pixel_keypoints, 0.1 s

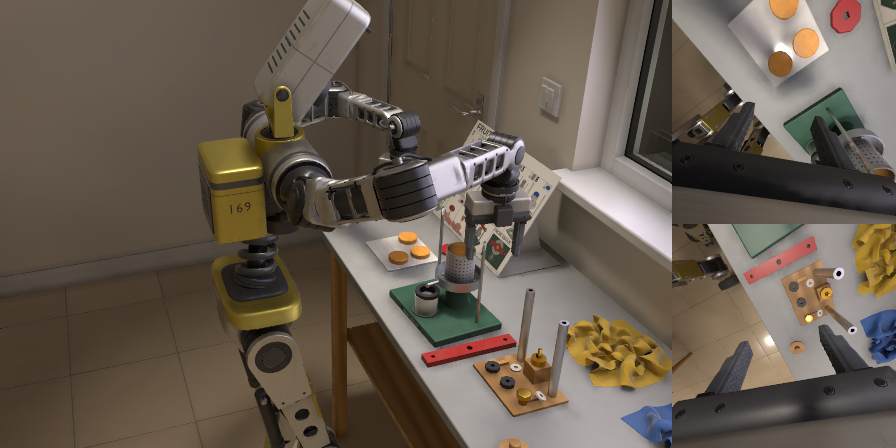R 301 51 1462, 1 87 48, 99 -7 11, 80. L 164 -54 1908, 1 88 48, 89 21 -40, 68. Base. Camera 1074, -1 -88 -48

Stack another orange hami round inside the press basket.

R660455500 L564420523579489522548478522 B500500500
